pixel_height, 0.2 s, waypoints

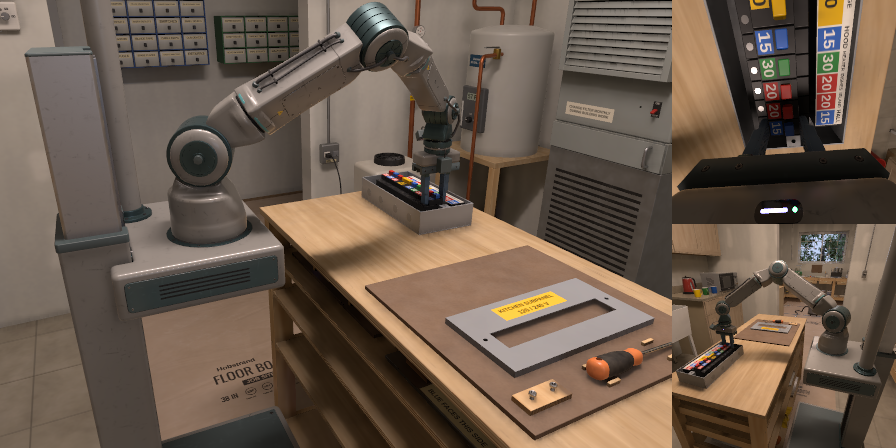R 250 444 1269, 0 100 0, 91 0 40, 41. Base. Camera 521, 0 38 93, 100 0 0

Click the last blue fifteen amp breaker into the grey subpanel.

R432203060500500499460 B500500500
